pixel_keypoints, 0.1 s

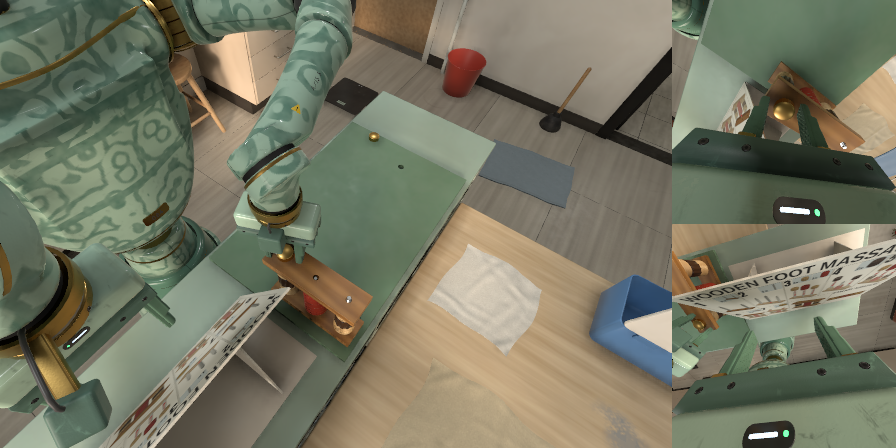R -206 126 339, -4 55 84, -58 67 -47, 80. L -84 46 567, -4 55 84, 98 19 -8, 40. Base. Camera 1552, 4 -55 -84

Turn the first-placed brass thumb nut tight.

R209629500331630500243759500 L441476501466533515431547487 B500500500
